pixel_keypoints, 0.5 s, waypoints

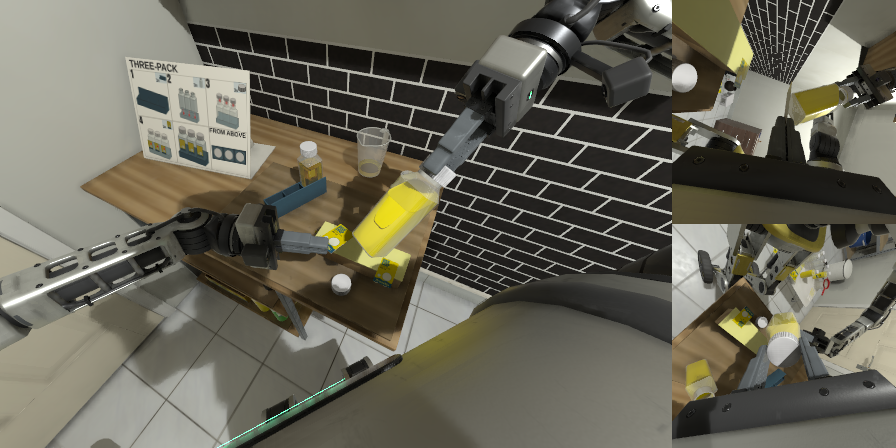R 135 -74 294, -54 75 39, -59 0 -81, 41. L -25 35 372, 99 11 -1, 7 -69 -72, 0. Base. Head -24 52. Camera 499, 0 -61 -79

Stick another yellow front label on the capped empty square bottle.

R615336674562450625549444671 L392498463461518402463527399 B500500500
